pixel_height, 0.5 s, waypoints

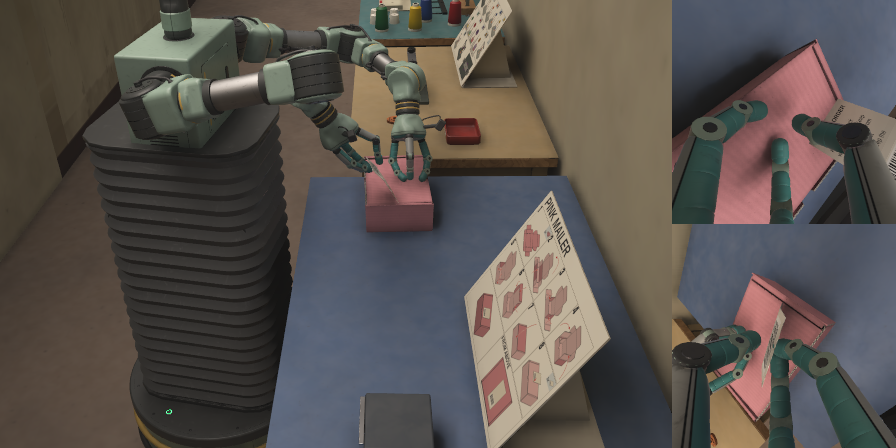R 42 816 1511, 57 82 -2, -82 57 4, 15, tips 0 -33 146, 5 -6 147, -4 -3 145. L 153 881 1583, 0 81 -58, -4 -58 -81, 29, tips 0 17 147, 30 -9 149, -14 -13 147. Base. Camera 980, -2 54 84, 100 4 0

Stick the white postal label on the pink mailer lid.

R365166164500500500509t500500500i482499490m514497492 L389175097501501503501t500500500i487490500m497495502 B500500500
